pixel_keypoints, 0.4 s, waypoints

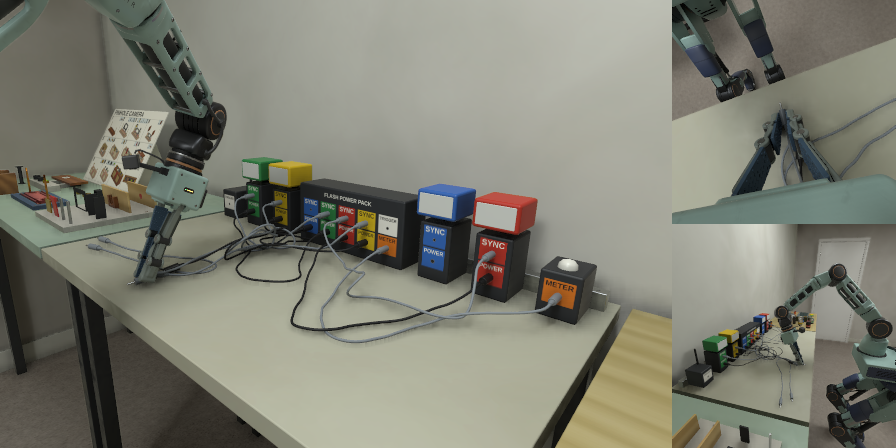R -327 78 758, -33 94 -3, -68 -21 70, 11. Base. Camera 312, 2 -96 -27

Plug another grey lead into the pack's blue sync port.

R350420490323515517324511512 B500500500
